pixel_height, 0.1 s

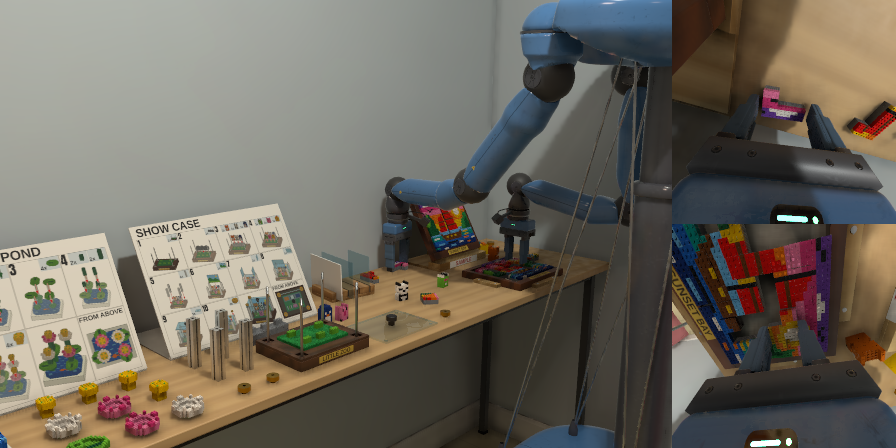R 545 562 2122, 0 100 -1, -70 0 71, 39. L 185 575 2139, 1 100 0, -60 1 -80, 68. Base. Camera 603, 0 21 98, 100 0 0

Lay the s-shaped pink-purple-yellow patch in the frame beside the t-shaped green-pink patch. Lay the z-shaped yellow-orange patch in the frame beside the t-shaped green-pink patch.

R515258040500501500490 L396261026 B500500500
